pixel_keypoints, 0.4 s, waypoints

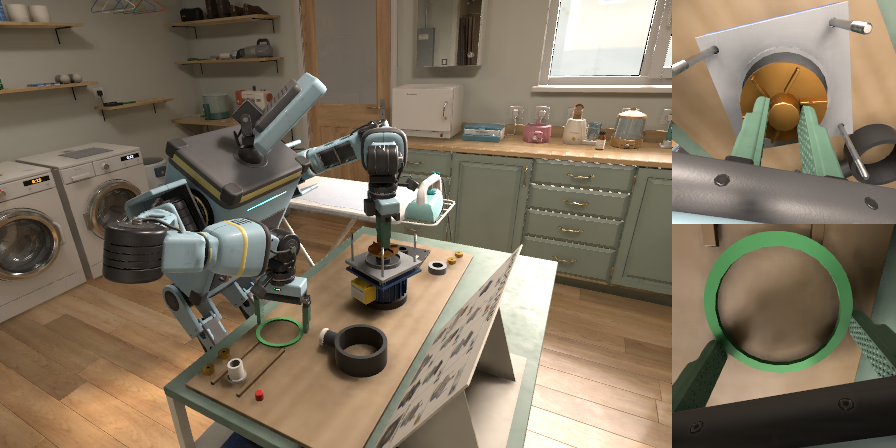R -128 240 1001, -1 94 35, -97 -10 24, 106. L 120 42 1045, 6 92 39, 22 37 -90, 26. Base. Camera 633, -5 -92 -39

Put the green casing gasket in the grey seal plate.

R445581500469653501425640499 L546456501542527511549520492 B500500500
